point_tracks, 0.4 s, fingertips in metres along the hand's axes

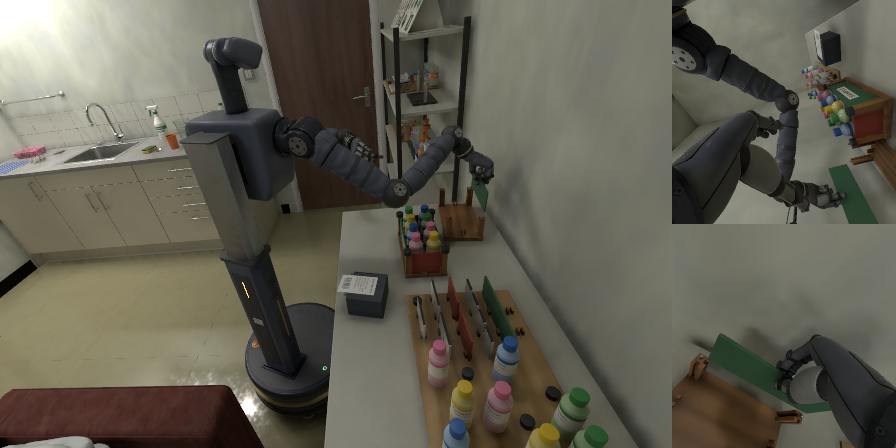R 538 -157 1196, 17 84 52, 97 -5 -23, 0, tips 15 42 124, 24 55 126, 6 55 125, -10 42 56, -22 42 51. L 162 -259 1285, 88 38 -28, 43 -38 82, 96, tips 15 12 123, 21 -106 124, 4 -106 125, -13 -107 122, -28 -104 102. Base. Camera 1572, -13 -83 -54
0: (480.7, 150.5, 1.133)
1: (475.5, 181.3, 1.198)
2: (481.3, 180.8, 1.194)
3 thumb: (0.015, 0.042, 0.124)
4 index: (0.024, 0.055, 0.126)
5 middle: (0.006, 0.055, 0.125)
6 ring: (-0.010, 0.042, 0.056)
7 little: (-0.022, 0.042, 0.051)
10: (348.6, 149.2, 1.319)
11: (379.7, 155.6, 1.332)
12: (370.4, 161.7, 1.237)
13 thumb: (0.015, 0.012, 0.123)
14 index: (0.021, -0.106, 0.124)
15 middle: (0.004, -0.106, 0.125)
16 ring: (-0.013, -0.107, 0.122)
17 little: (-0.028, -0.104, 0.102)
base: (0.000, 0.000, 0.000)

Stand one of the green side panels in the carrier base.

0: (479.9, 152.1, 1.142)
1: (474.9, 182.4, 1.208)
2: (480.6, 182.0, 1.203)
3 thumb: (0.023, 0.090, 0.088)
4 index: (0.017, 0.028, 0.110)
5 middle: (0.004, 0.031, 0.108)
10: (348.5, 149.4, 1.318)
11: (379.6, 155.8, 1.331)
12: (370.3, 161.9, 1.236)
